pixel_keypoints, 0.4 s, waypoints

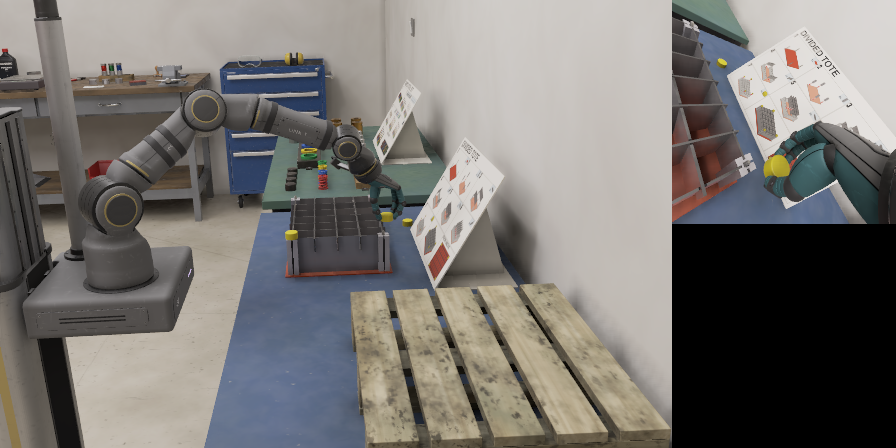R 118 -21 1645, 3 95 32, 90 -16 40, 23, tips 13 22 104, 20 58 105, 5 57 105. Base. Camera 1444, -3 -95 -32

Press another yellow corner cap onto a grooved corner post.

R546421519541495521552492517t501512497i499493498m500494498 B500500500
